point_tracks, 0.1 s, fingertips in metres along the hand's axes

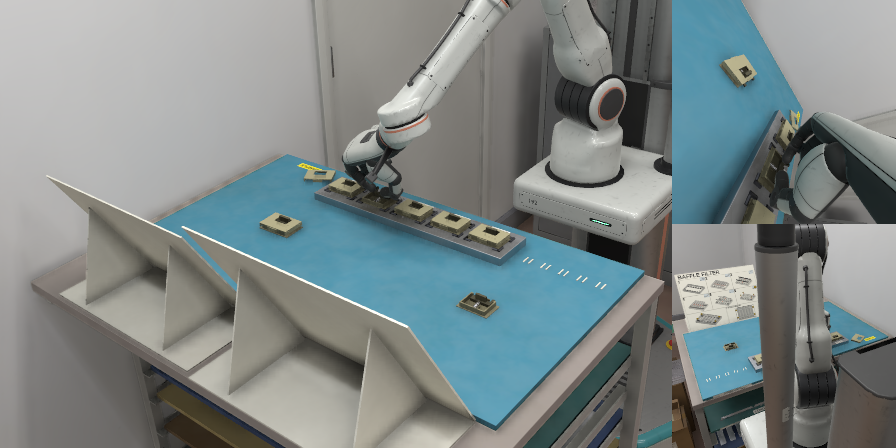R 97 -69 1830, 31 61 73, -74 -33 59, 6, tips 25 47 154, 25 85 157, 9 64 90, -15 61 80, -31 60 72. Base. Camera 904, -7 -87 -50
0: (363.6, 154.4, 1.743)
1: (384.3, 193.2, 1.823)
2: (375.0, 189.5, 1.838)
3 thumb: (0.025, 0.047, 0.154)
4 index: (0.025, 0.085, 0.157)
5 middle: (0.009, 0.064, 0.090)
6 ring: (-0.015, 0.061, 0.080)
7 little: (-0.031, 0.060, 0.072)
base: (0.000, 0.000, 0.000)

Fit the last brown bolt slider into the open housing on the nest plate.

0: (369.7, 148.8, 1.753)
1: (384.0, 193.0, 1.827)
2: (377.0, 190.2, 1.839)
3 thumb: (0.025, 0.054, 0.151)
4 index: (0.026, 0.078, 0.153)
6 ring: (-0.014, 0.060, 0.080)
